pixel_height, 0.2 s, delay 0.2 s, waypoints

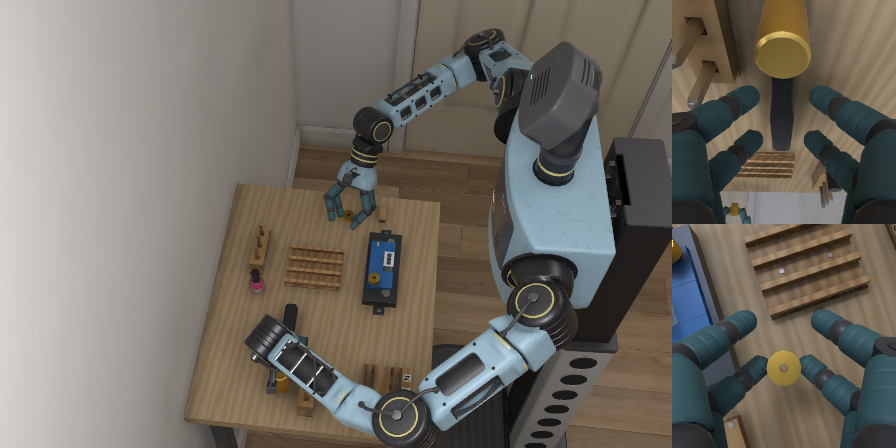R 26 1520 1060, -26 82 -51, -90 -1 43, 36, tips 19 -26 131, 19 26 131, -19 18 130, -19 -18 129. L -108 1532 737, 4 94 35, -100 1 9, 32, tips 19 24 131, 19 -24 131, -19 -24 131, -19 24 131. Base. Camera 1606, 0 82 57, 100 0 0

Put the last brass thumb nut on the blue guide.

R367225097497460499500t500500500i500501500m500486494r500514495 L280350074499499500501t500501500i500501500m500500500r500501500 B500500500
